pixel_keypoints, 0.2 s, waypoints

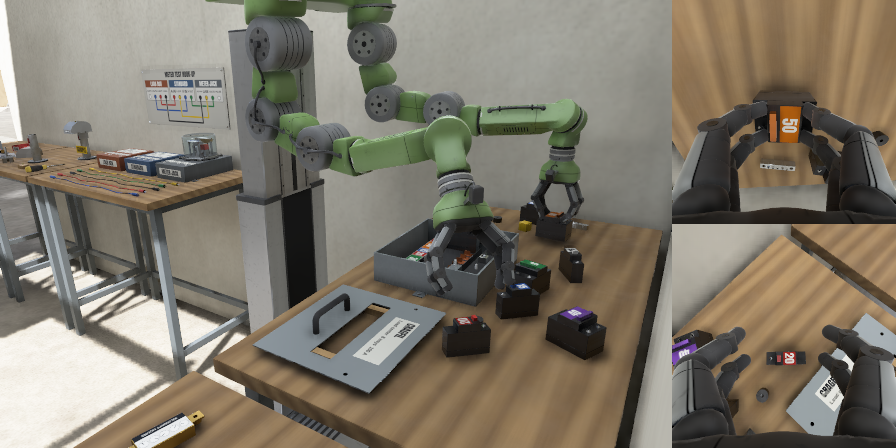R 222 93 784, 11 96 -27, -99 8 -12, 85, tips 19 -50 146, 18 51 146, -18 50 147, -18 -50 147. L 580 -24 1289, 4 95 32, -75 -19 64, 34, tips 18 25 146, 18 -24 146, -18 -25 146, -18 25 146. Base. Camera 485, -4 -95 -32

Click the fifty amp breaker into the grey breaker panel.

R622479500668579500602589498t500500501i500500501m500500500r500500500 L723407495710472491725476499t500479492i500531487m500531486r500468486 B499500500
